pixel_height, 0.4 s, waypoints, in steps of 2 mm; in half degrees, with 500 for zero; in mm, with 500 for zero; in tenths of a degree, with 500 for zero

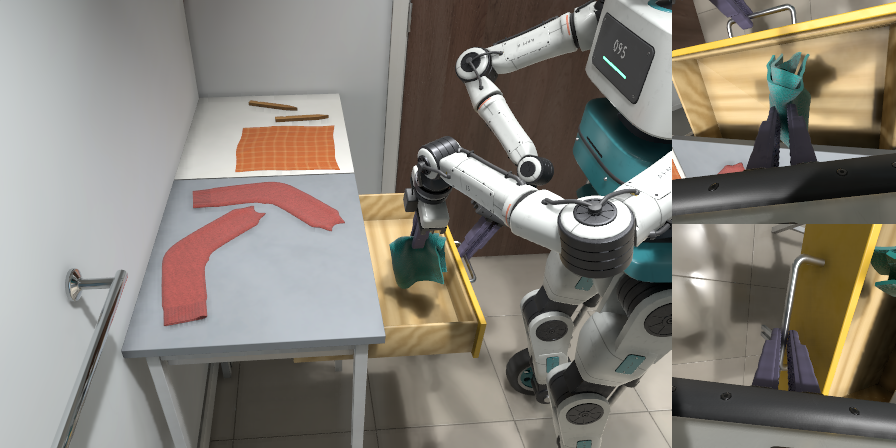R 312 842 995, -48 88 -4, -87 -48 -7, 10. L 171 704 877, -2 94 33, 7 33 -94, 11. Base. Camera 1564, 0 60 80, 100 0 0

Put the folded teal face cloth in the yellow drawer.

R465252361500501498490 L412259394501500501495 B500500500
